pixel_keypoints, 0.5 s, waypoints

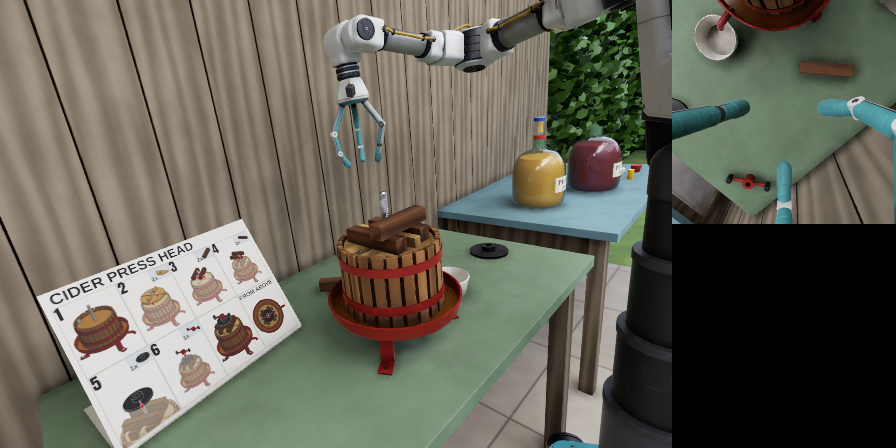R 71 -172 966, 19 95 26, -82 0 58, 74, tips 0 -44 200, 37 22 200, -37 22 200. Base. Camera 493, -14 -94 -30

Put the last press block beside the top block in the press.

R508394510533452552498466481i500500500m500500500 B500500500
